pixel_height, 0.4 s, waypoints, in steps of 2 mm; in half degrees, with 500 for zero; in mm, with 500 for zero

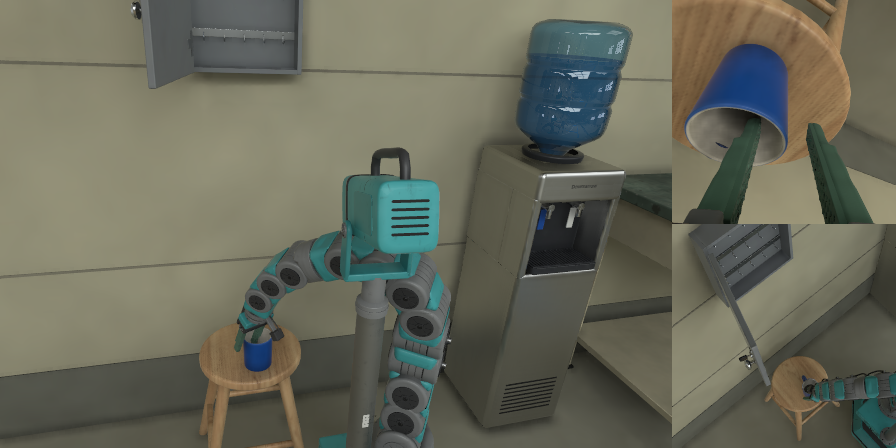R -196 826 1079, -27 91 32, -76 0 -65, 40. Camera 1361, 2 39 92, 100 -5 0

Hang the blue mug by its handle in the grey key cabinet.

R244345262500500500486
